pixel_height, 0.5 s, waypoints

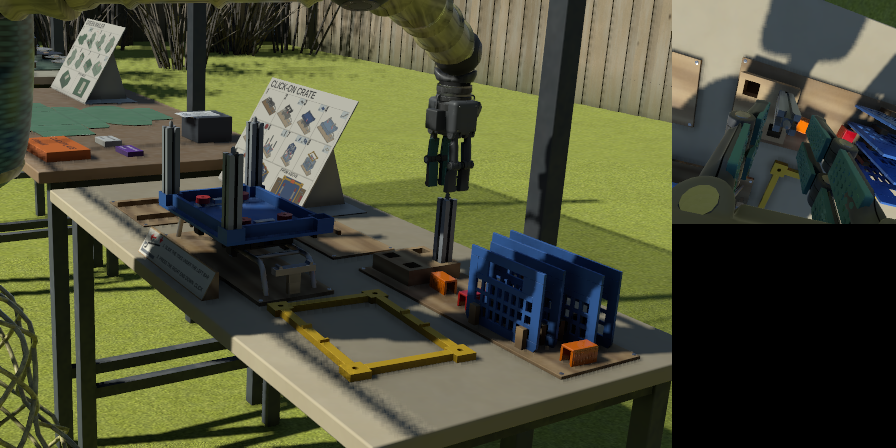R 223 370 1650, 1 100 -1, 54 -1 -84, 40. Base. Camera 562, 1 27 96, 100 -5 0

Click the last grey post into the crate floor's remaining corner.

R445206139501501500500 B500500500
